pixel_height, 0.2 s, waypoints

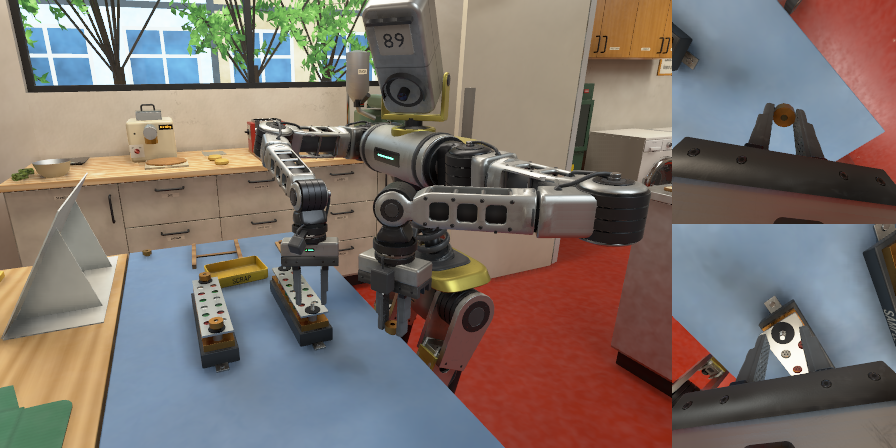R -55 420 807, 0 100 -10, -100 0 -1, 39. L 90 393 657, 0 100 0, 78 0 -63, 25. Base. Camera 513, 0 31 95, 100 1 0

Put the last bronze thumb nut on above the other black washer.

R299280120497508500500 L392323120500500500475 B500500500
